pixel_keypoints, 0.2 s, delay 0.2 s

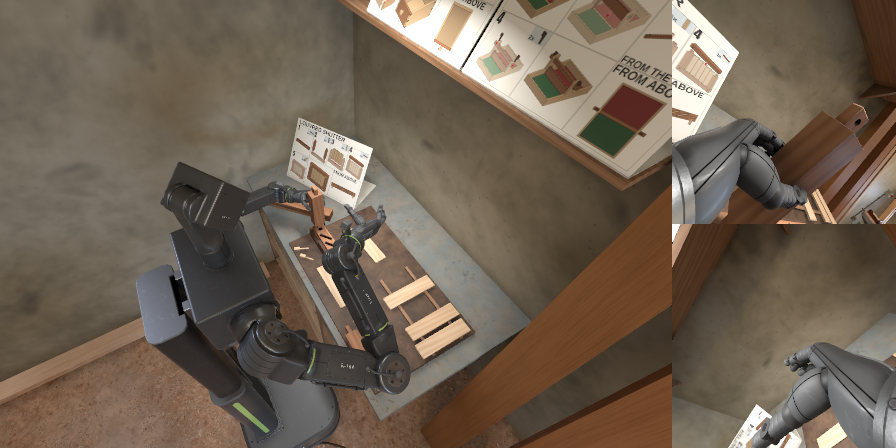R 80 -46 1015, -15 -72 67, 97 3 24, 81, tips 13 -10 103, 18 89 104, 3 90 105, -11 90 102, -24 88 86. L -75 -74 1419, 53 64 -55, -84 45 -29, 40, tips 12 -7 105, 17 -60 105, 3 -60 105, -11 -60 102, -23 -60 91. Base. Camera 1278, -5 -62 -78

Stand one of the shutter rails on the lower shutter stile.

R536522500 L467447506476478508486470504t501456486i500522493m501513496r500506499l500502501 B500500500
